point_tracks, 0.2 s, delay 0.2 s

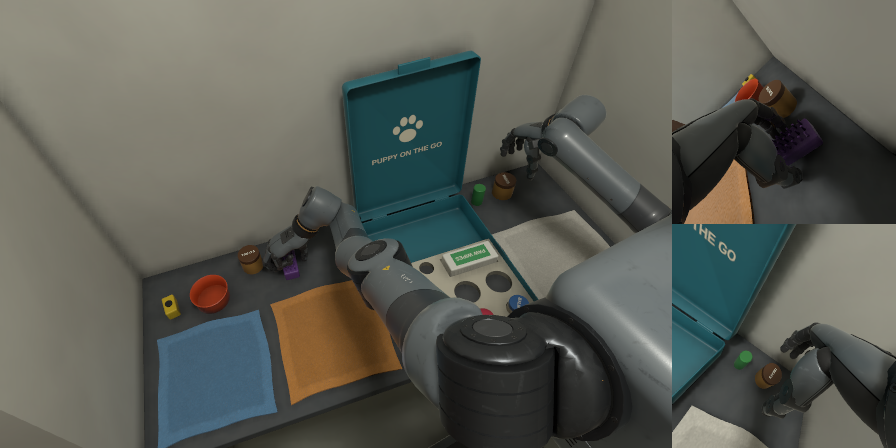R 454 -155 1066, 8 65 76, -31 -71 64, 80, tips 17 -2 124, 28 94 125, 6 95 125, -17 95 121. L -123 96 1126, 9 65 76, 96 -25 9, 59, tips 17 -9 124, 27 -85 124, 6 -84 124, -13 -41 66. Base. Camera 930, -9 -64 -76
0: (530.6, 120.6, 0.975)
1: (530.1, 173.4, 1.034)
2: (506.7, 148.7, 1.098)
3: (0.017, -0.002, 0.124)
4: (0.028, 0.094, 0.125)
5: (0.006, 0.095, 0.125)
6: (-0.017, 0.095, 0.121)
10: (279.4, 230.5, 1.036)
11: (302.8, 255.7, 1.130)
12: (273.3, 263.4, 1.123)
13: (0.017, -0.009, 0.124)
14: (0.027, -0.085, 0.124)
15: (0.006, -0.084, 0.124)
16: (-0.013, -0.041, 0.066)
base: (0.000, 0.000, 0.000)

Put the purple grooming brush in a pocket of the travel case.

0: (530.6, 120.6, 0.975)
1: (530.0, 173.3, 1.034)
2: (506.6, 148.7, 1.098)
4: (0.028, 0.095, 0.125)
10: (279.4, 230.6, 1.036)
11: (302.3, 255.9, 1.130)
12: (274.0, 263.3, 1.123)
13: (0.017, -0.012, 0.124)
14: (0.027, -0.082, 0.124)
15: (0.006, -0.083, 0.124)
16: (-0.013, -0.041, 0.067)
